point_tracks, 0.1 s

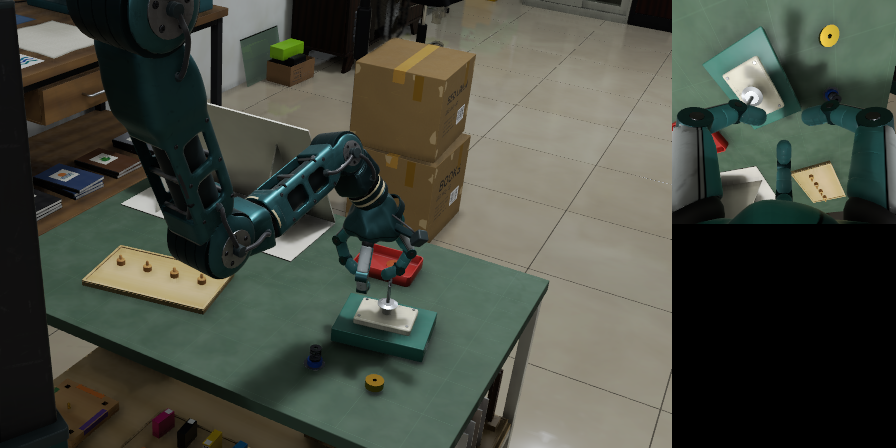R 52 93 1407, -7 88 48, -96 8 -28, 44, tips 0 -30 136, 26 15 136, -26 15 136. Base. Camera 871, 7 -88 -47
0: (373.5, 215.4, 1.349)
1: (385.2, 278.1, 1.416)
2: (348.3, 281.9, 1.397)
3: (0.000, -0.030, 0.136)
4: (0.026, 0.015, 0.136)
5: (-0.026, 0.015, 0.136)
base: (0.000, 0.000, 0.000)

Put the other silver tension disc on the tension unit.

0: (351.4, 231.3, 1.330)
1: (364.0, 294.4, 1.395)
2: (326.5, 298.3, 1.377)
